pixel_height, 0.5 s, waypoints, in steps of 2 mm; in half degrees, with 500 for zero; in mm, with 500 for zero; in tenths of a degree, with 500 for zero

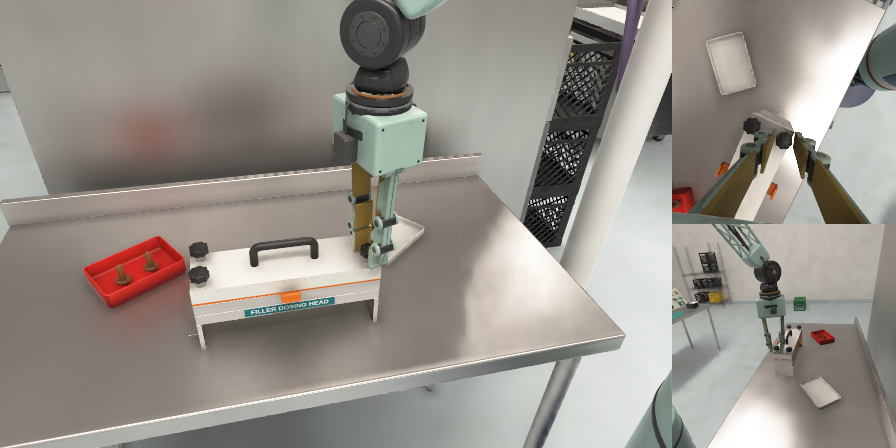R 60 491 646, 0 100 0, 48 0 -88, 38. Base. Camera 1505, 1 57 82, 100 -1 0

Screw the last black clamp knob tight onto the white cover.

R369244508500406500500 B500500500
